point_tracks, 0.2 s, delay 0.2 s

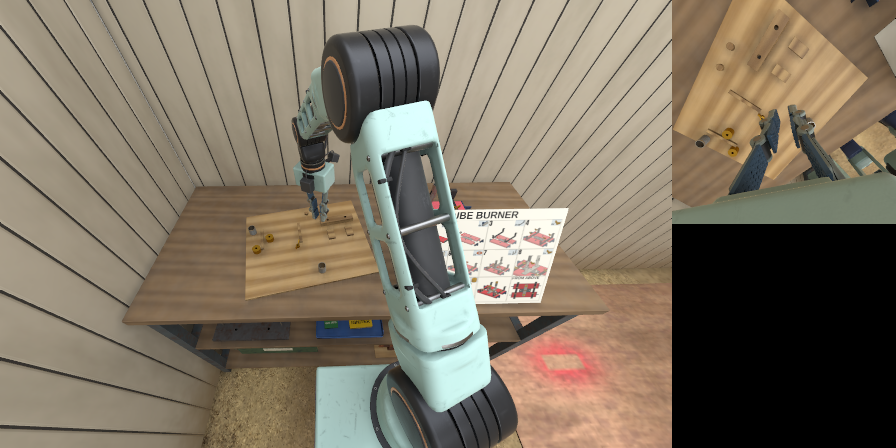R -53 -33 775, 4 66 75, 90 30 -31, 18. Base. Head -2 48. Camera 727, 0 -66 -75
0: (314.7, 183.0, 0.685)
1: (313.3, 211.0, 0.780)
2: (323.7, 214.4, 0.769)
base: (0.000, 0.000, 0.000)
head: (-0.033, 0.845)

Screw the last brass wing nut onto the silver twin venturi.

0: (294.1, 201.7, 0.727)
1: (293.7, 226.6, 0.820)
2: (304.2, 228.9, 0.813)
